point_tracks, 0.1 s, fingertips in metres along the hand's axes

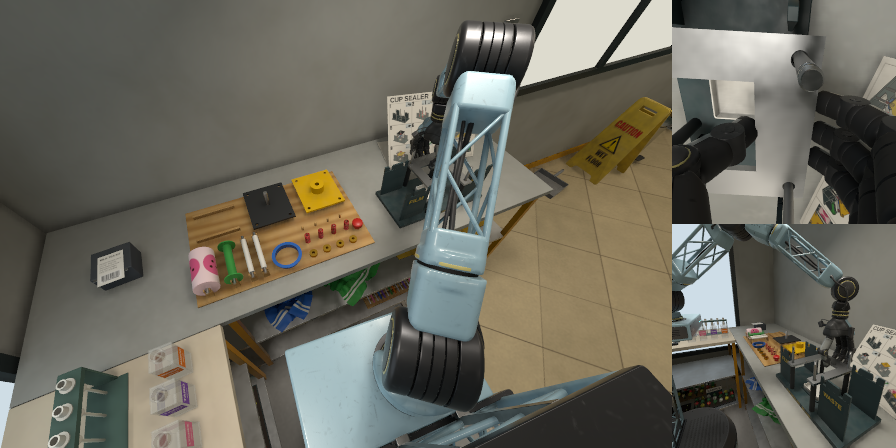R 361 -259 1120, 1 62 79, -41 -72 57, 46, tips 0 -36 175, 30 34 178, 0 34 178, -30 34 178. Base. Head -19 53. Camera 888, 0 -60 -80
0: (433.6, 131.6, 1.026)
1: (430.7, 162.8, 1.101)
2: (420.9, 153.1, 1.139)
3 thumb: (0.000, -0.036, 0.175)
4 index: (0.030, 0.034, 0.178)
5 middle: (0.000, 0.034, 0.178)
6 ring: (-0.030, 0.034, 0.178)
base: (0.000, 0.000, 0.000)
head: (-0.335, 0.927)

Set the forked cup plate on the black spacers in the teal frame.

0: (433.1, 132.6, 1.030)
1: (429.2, 162.6, 1.109)
2: (421.7, 155.2, 1.138)
3 thumb: (0.000, -0.012, 0.168)
4 index: (0.030, 0.021, 0.175)
5 middle: (0.000, 0.021, 0.175)
6 ring: (-0.030, 0.021, 0.175)
